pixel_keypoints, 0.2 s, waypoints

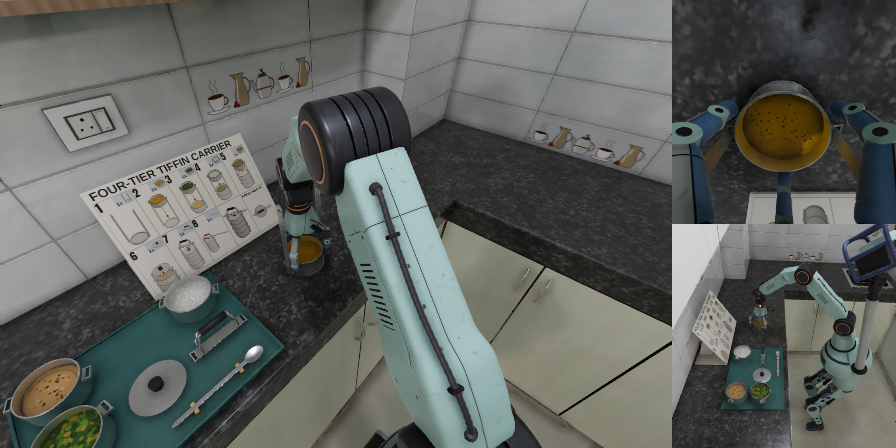R -91 71 829, 0 75 67, -95 21 -23, 114, tips 0 -65 147, 56 33 147, -56 33 147. Base. Camera 656, 0 -75 -67

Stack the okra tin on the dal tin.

R460449426489497434439514433i500500500m500500500 B500500500
